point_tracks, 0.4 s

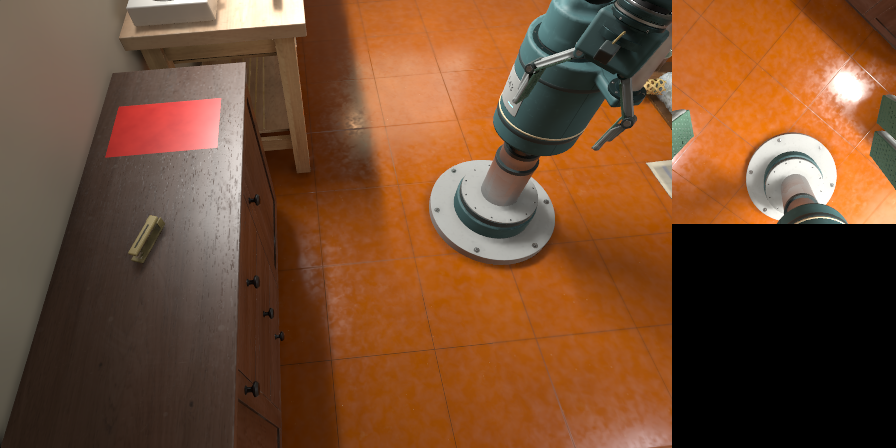R 448 -206 828, -23 63 74, -70 -64 32, 164. Camera 1617, -2 -53 -85
0: (597.5, 67.9, 0.738)
1: (596.5, 147.8, 0.798)
2: (517.3, 97.3, 0.857)

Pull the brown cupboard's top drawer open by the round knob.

0: (585.9, 86.7, 0.774)
1: (585.8, 161.8, 0.834)
2: (510.5, 112.4, 0.893)
